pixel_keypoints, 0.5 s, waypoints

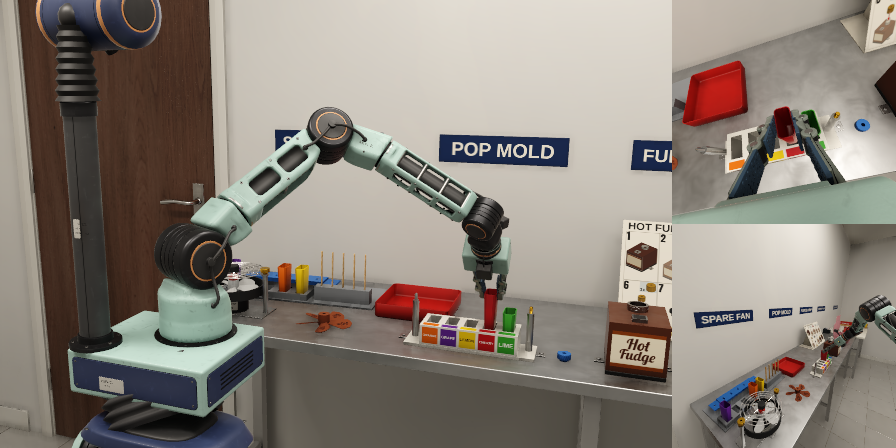R 361 154 1572, 24 59 77, 93 8 -35, 27. Base. Camera 615, 0 -98 -20

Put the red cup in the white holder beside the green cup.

R649583506644620505660624506 B501500500
